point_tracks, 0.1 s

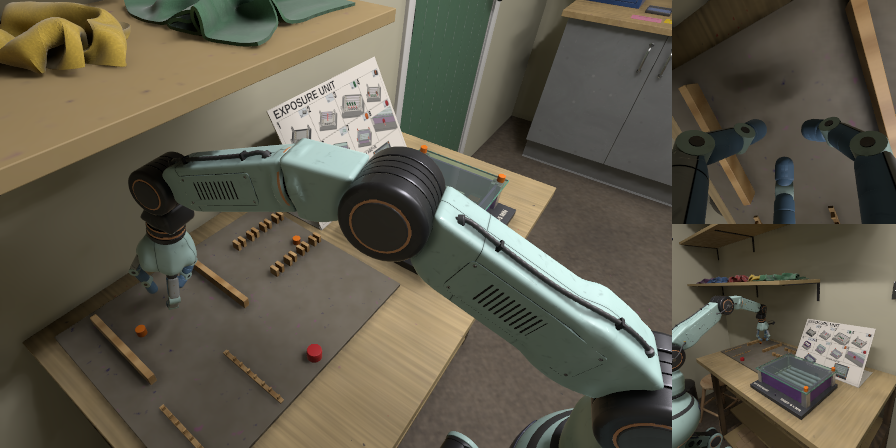R -311 122 786, -24 72 65, 97 21 13, 36, tips 0 -26 147, 23 13 146, -22 13 147. Base. Camera 690, 2 -75 -66
0: (165.7, 243.9, 0.708)
1: (151.3, 286.0, 0.783)
2: (182.3, 291.7, 0.790)
3: (0.000, -0.026, 0.147)
4: (0.023, 0.013, 0.146)
5: (-0.022, 0.013, 0.147)
base: (0.000, 0.000, 0.000)

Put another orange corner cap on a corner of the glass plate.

0: (141.4, 258.7, 0.691)
1: (128.6, 300.2, 0.765)
2: (160.7, 306.1, 0.772)
3: (0.000, -0.027, 0.147)
4: (0.022, 0.013, 0.146)
